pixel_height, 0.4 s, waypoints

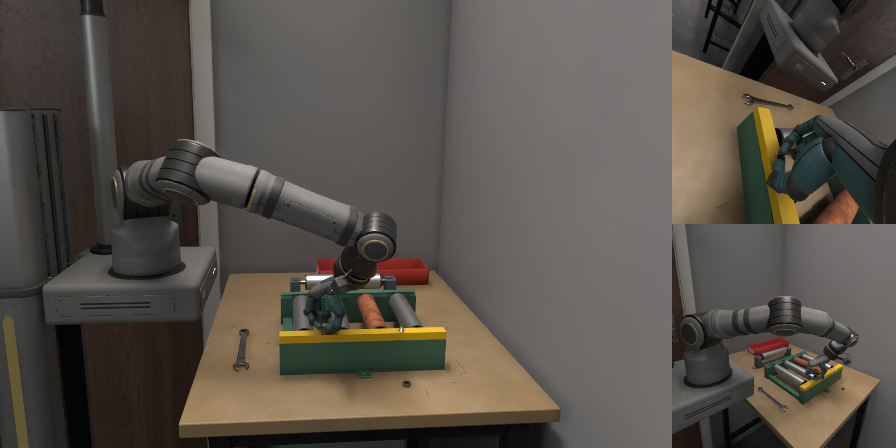R -17 388 908, 0 100 0, -72 0 70, 3, tips 15 27 90, 17 48 92, 5 37 61. Base. Camera 465, 0 21 98, 100 -1 0

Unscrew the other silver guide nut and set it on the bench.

R322330077500417500497t502516491i502483488m500500496 B500500500
